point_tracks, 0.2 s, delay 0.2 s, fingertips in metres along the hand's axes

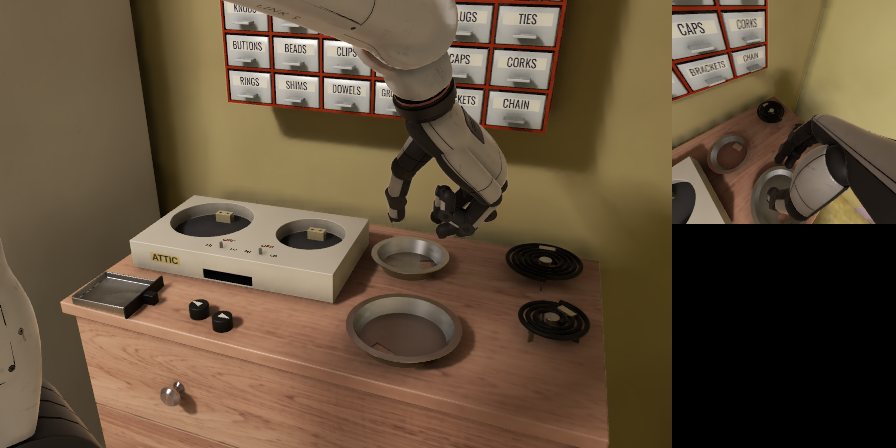R 117 -12 769, -28 65 70, 96 18 22, 42, tips 22 31 177, 34 92 178, 9 97 178, -14 57 94, -30 55 85. Base. Camera 505, 0 -90 -43
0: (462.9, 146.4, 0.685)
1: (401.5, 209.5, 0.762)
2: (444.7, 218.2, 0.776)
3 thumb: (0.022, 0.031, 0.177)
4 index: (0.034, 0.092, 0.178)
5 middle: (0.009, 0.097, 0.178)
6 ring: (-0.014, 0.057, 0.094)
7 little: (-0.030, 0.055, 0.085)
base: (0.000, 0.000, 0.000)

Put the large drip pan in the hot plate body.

0: (499.8, 199.7, 0.720)
1: (437.8, 262.8, 0.781)
2: (466.5, 274.1, 0.788)
3 thumb: (0.022, 0.040, 0.176)
4 index: (0.033, 0.085, 0.177)
5 middle: (0.009, 0.088, 0.177)
6 ring: (-0.014, 0.057, 0.093)
7 little: (-0.030, 0.055, 0.084)
